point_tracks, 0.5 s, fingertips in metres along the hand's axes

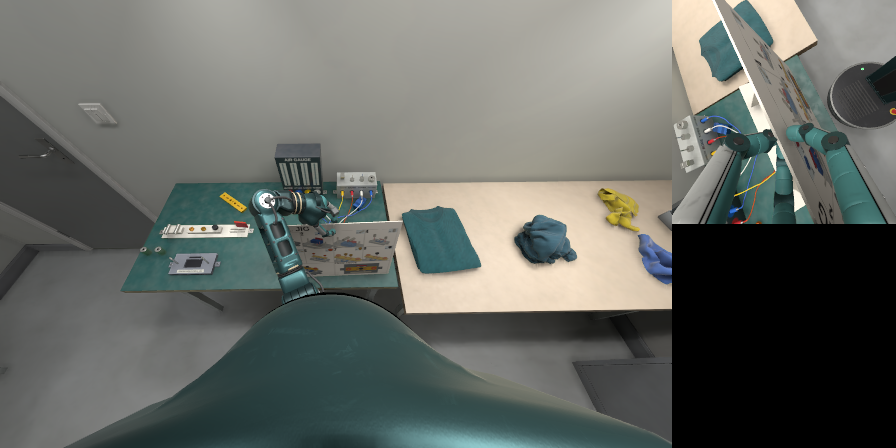R -13 10 724, 50 46 73, -73 68 7, 0, tips 0 -7 152, 10 6 151, -5 3 151. Base. Camera 1714, 0 -55 -83
0: (309.3, 207.1, 0.635)
1: (333.1, 224.1, 0.723)
2: (328.6, 228.3, 0.724)
3 thumb: (0.000, -0.007, 0.152)
4 index: (0.010, 0.006, 0.151)
5 middle: (-0.005, 0.003, 0.151)
base: (0.000, 0.000, 0.000)

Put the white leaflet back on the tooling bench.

0: (309.9, 197.7, 0.667)
1: (333.0, 217.3, 0.749)
2: (328.4, 221.6, 0.749)
3 thumb: (0.000, 0.006, 0.145)
4 index: (-0.006, -0.003, 0.141)
5 middle: (0.011, -0.006, 0.140)
